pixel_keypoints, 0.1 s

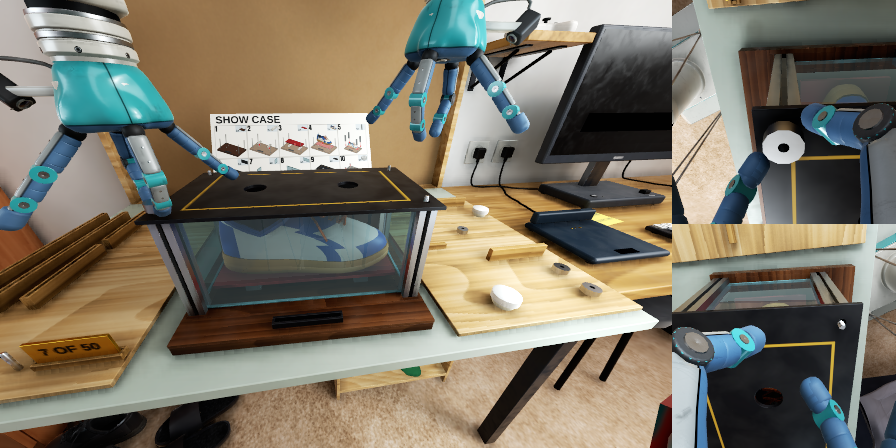R 124 -126 301, -1 87 49, -67 36 -65, 34, tips 0 -24 123, 96 0 109, 0 24 123, -93 0 112. L -206 -27 255, 0 88 48, -76 -31 57, 32, tips 0 23 123, 96 0 109, 0 -22 123, -94 0 111. Base. Head -32 29. Camera 296, 0 -88 -48

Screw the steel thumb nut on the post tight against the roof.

R614179500i499500500m500500500r497500497 L268275500300461465340467537t500500500i499500500m500500500r497500498 B500500500 E501500
